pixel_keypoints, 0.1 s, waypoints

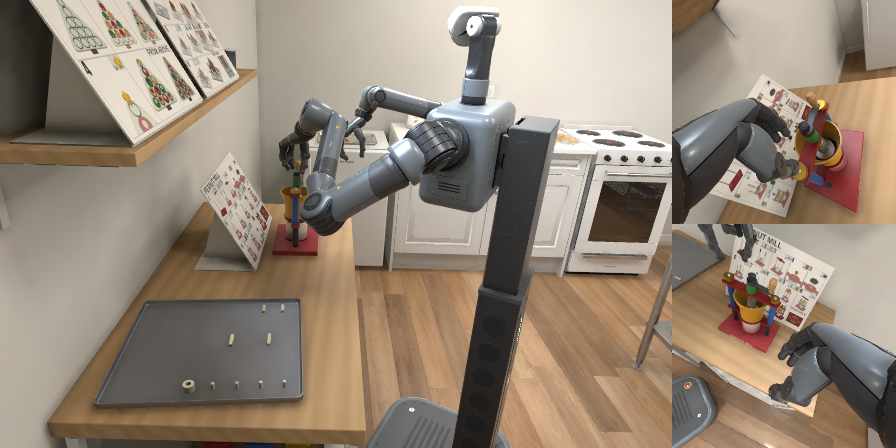R 64 -249 1755, 18 97 13, -98 18 4, 40, tips 17 18 124, 26 75 125, 6 75 124, -15 75 121. L -126 -179 1537, -2 90 44, 72 32 -61, 38, tips 17 -19 124, 26 -74 124, 6 -74 124, -13 -40 67. Base. Camera 739, 3 -92 -40

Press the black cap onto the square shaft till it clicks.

R510347499523394500509397499t500500500i500500500m500500500r500500500 L458363471465424468452415476t500500500i500500500r500500500 B500500500
